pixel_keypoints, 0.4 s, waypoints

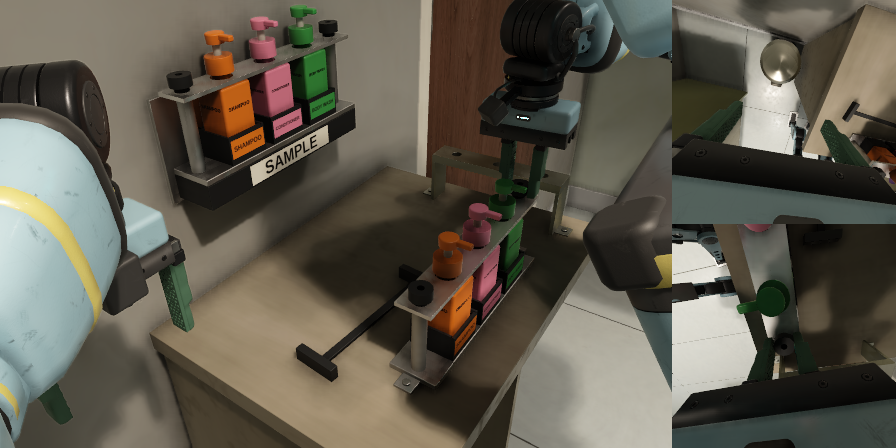R 254 -54 767, 6 85 53, -82 -26 51, 26. L -176 110 462, 6 84 54, 61 -46 65, 110. Base. Camera 1309, -6 -84 -54

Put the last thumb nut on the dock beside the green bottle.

R692317501687451495676431508 L245518500 B500500500
